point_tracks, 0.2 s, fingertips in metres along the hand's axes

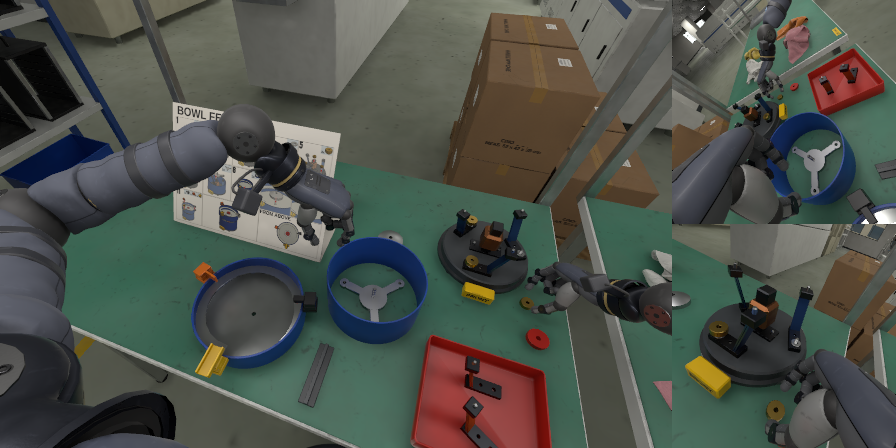R 411 151 641, -34 59 73, 17 -73 66, 23, tips 15 21 124, 15 74 125, 6 43 74, -10 40 66, -21 39 59. L -14 28 536, 0 67 74, -100 -4 3, 17, tips 15 -24 124, 15 -69 125, 6 -43 74, -10 -40 66, -22 -39 59. Base. Head 20 48. Camera 1436, 0 -67 -74
0: (587.8, 268.2, 0.553)
1: (536.0, 305.4, 0.627)
2: (530.7, 287.0, 0.656)
3 thumb: (0.015, 0.021, 0.124)
4 index: (0.015, 0.074, 0.125)
5 middle: (0.006, 0.043, 0.074)
6 ring: (-0.010, 0.040, 0.066)
7 little: (-0.021, 0.039, 0.059)
10: (325.8, 186.5, 0.447)
11: (316.5, 238.6, 0.537)
12: (337.6, 239.4, 0.536)
13 thumb: (0.015, -0.024, 0.124)
14 index: (0.015, -0.069, 0.125)
15 middle: (0.006, -0.043, 0.074)
16 ring: (-0.010, -0.040, 0.066)
17 little: (-0.022, -0.039, 0.059)
base: (0.000, 0.000, 0.000)
head: (0.351, 0.836)

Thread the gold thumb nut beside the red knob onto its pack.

0: (586.1, 269.6, 0.557)
1: (535.0, 306.3, 0.631)
2: (529.8, 288.0, 0.659)
6 ring: (-0.011, 0.040, 0.066)
7 little: (-0.021, 0.040, 0.060)
10: (325.8, 186.4, 0.447)
11: (316.6, 238.6, 0.537)
12: (337.7, 239.4, 0.536)
16 ring: (-0.010, -0.040, 0.067)
17 little: (-0.021, -0.038, 0.059)
base: (0.000, 0.000, 0.001)
